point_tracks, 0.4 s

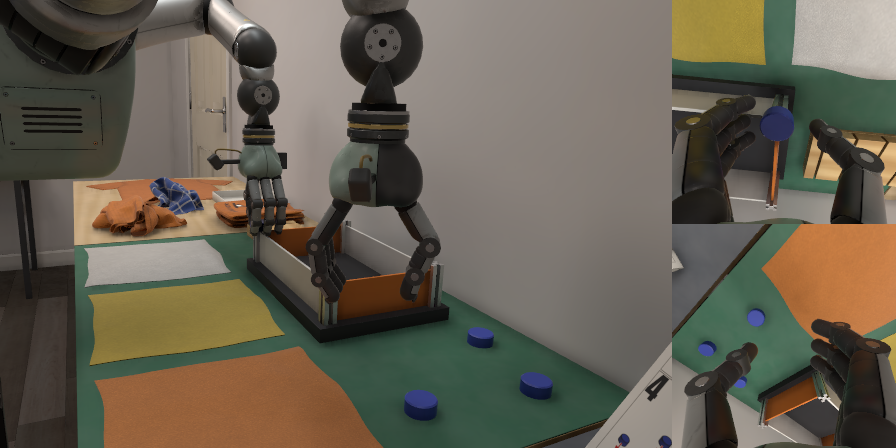R 37 61 547, -2 97 24, -99 -6 15, 59, tips 0 -39 145, 23 38 147, 0 38 147, -23 38 147. L -146 -4 998, -2 98 19, -45 -17 88, 65, tips 0 38 144, 23 -39 146, 0 -45 146, -23 -40 146. Base. Camera 330, 4 -97 -23
0: (375.4, 166.3, 0.518)
1: (408.8, 284.1, 0.541)
2: (333.3, 278.4, 0.552)
3: (0.000, -0.039, 0.145)
4: (0.023, 0.038, 0.147)
5: (0.000, 0.038, 0.147)
6: (-0.023, 0.038, 0.147)
10: (258.0, 157.6, 0.976)
11: (251.6, 217.4, 1.035)
12: (265.8, 225.1, 0.961)
13: (0.000, 0.038, 0.144)
14: (0.023, -0.039, 0.146)
15: (0.000, -0.045, 0.146)
16: (-0.023, -0.040, 0.146)
base: (0.000, 0.000, 0.000)

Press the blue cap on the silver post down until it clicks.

0: (375.5, 166.5, 0.518)
1: (409.0, 284.3, 0.541)
2: (333.3, 278.6, 0.552)
5: (0.000, 0.037, 0.147)
10: (258.0, 157.7, 0.976)
11: (252.0, 217.7, 1.033)
12: (265.3, 224.8, 0.963)
13: (0.000, 0.038, 0.145)
14: (0.023, -0.037, 0.146)
15: (0.000, -0.039, 0.146)
16: (-0.023, -0.036, 0.147)
